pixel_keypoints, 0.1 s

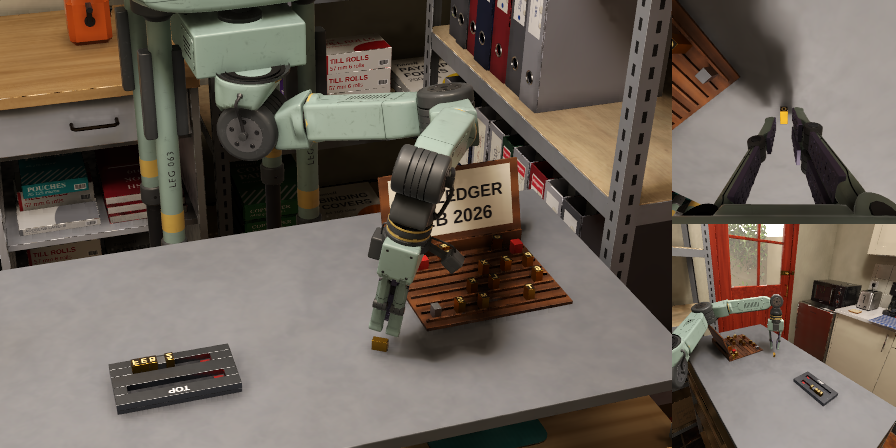R 77 135 1603, -15 83 54, -28 49 -83, 20. Base. Camera 998, 0 -86 -51

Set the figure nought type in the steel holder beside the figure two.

R566540501
